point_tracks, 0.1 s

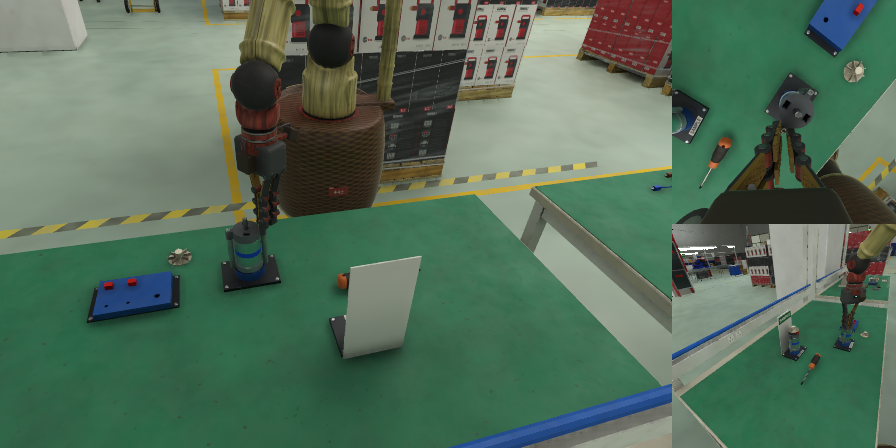R -150 -14 887, -5 80 60, -79 -40 47, 7. Base. Camera 677, 4 -80 -60
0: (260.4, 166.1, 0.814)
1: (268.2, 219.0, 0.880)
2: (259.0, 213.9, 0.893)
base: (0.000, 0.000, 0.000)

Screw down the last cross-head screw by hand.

0: (260.9, 166.7, 0.812)
1: (265.7, 220.0, 0.877)
2: (263.3, 214.6, 0.892)
